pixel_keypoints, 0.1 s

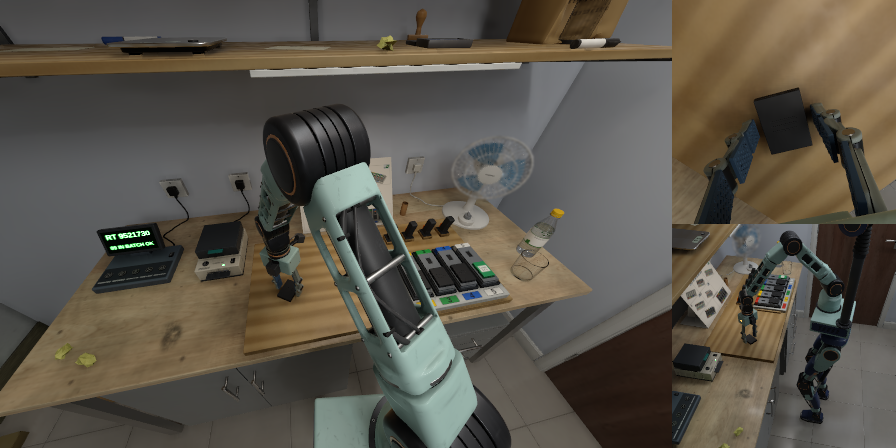R -159 209 747, 0 75 67, 93 25 -28, 64. Base. Camera 703, 0 -75 -67

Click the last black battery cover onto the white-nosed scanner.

R446558499444588494460596504 B500500500
